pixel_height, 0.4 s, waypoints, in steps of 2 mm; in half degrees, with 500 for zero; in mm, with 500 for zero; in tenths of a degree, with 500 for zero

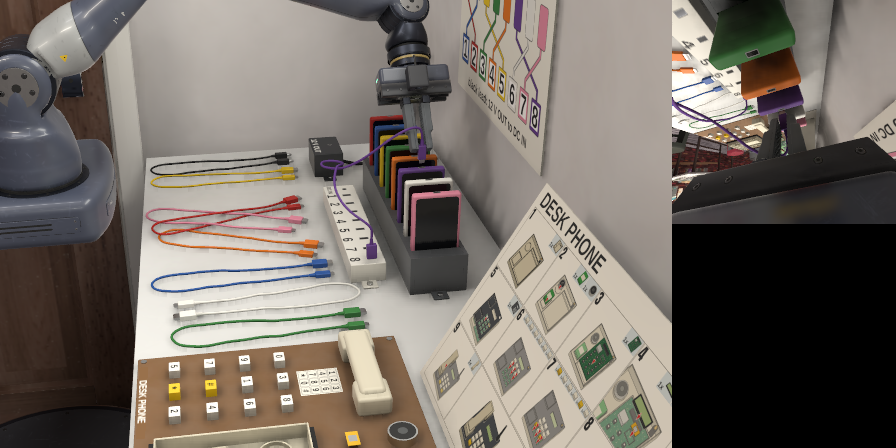R 127 547 1389, 10 79 -61, 99 -1 16, 11. Base. Camera 1535, 0 44 90, 100 1 0

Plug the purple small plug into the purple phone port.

R419148489499500500489 B500500500
